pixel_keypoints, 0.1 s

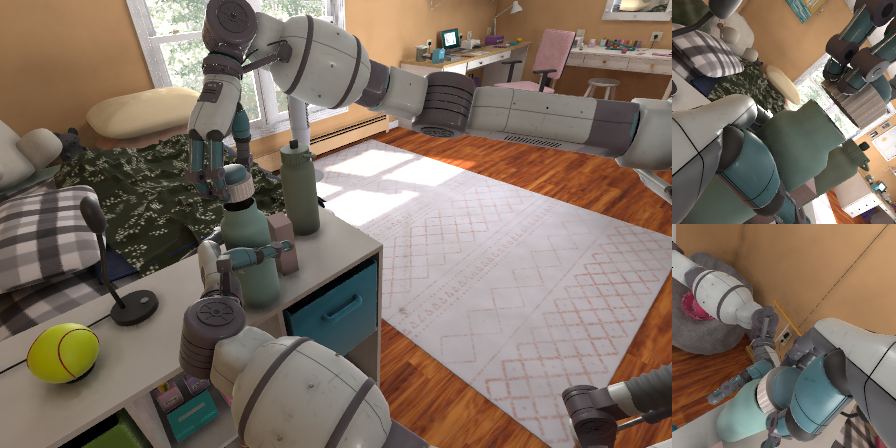R -180 -76 611, 6 83 55, -30 54 -78, 60, tips 21 18 153, 30 100 154, 5 98 154. L -158 28 697, 50 -36 79, 86 24 -44, 116, tips 22 11 153, 30 -125 155, 6 -126 154. Camera 540, -6 -83 -56

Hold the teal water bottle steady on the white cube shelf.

R380330499406422490386446510t503533493i499476496m500489498 L374559501446531505398507498t500493501i500505501m500505500
